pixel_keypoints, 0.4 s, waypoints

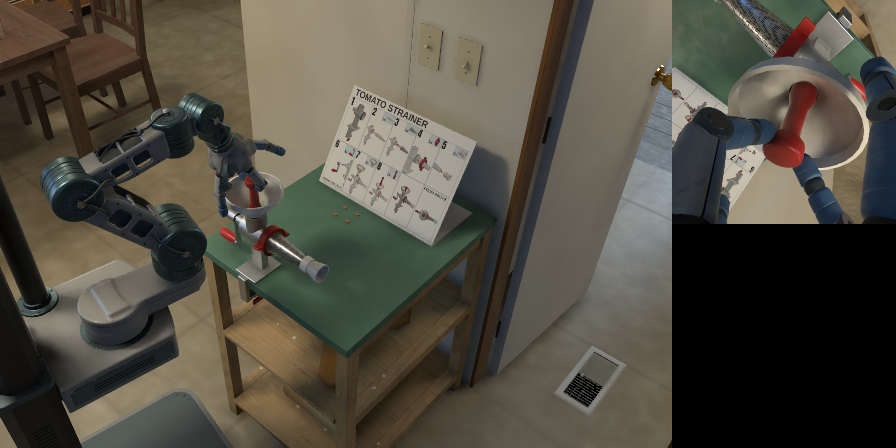R -195 -100 1587, 29 46 84, -70 -50 51, 29, tips 0 -24 156, 97 0 156, 0 24 157, -97 0 156. Base. Camera 2031, 0 -75 -66

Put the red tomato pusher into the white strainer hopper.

R394392500423443499408426501t500495501i501500500m500505500r500500500 B500500500
